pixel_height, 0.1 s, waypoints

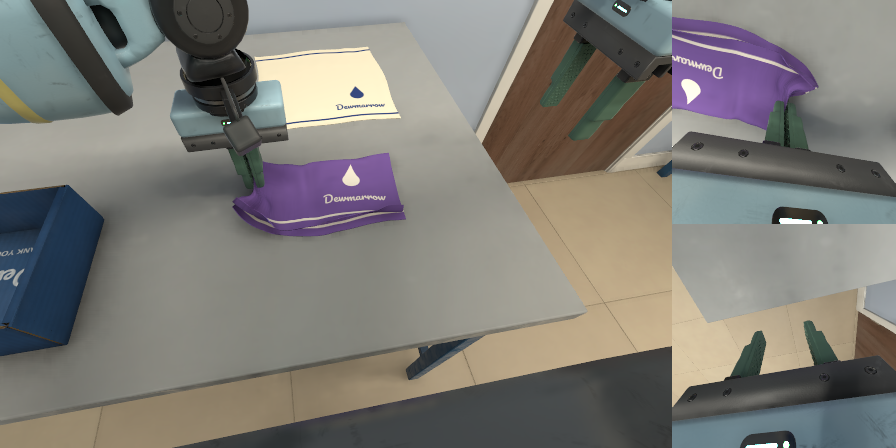R 269 223 307, 0 100 0, -17 -1 99, 51. L -111 311 285, 1 100 -1, -98 1 -17, 3. Base. Head -10 56. Camera 366, 0 83 56, 100 0 0

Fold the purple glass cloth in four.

R567111141500499500500 L224180054500500500499 B500464500 E502500
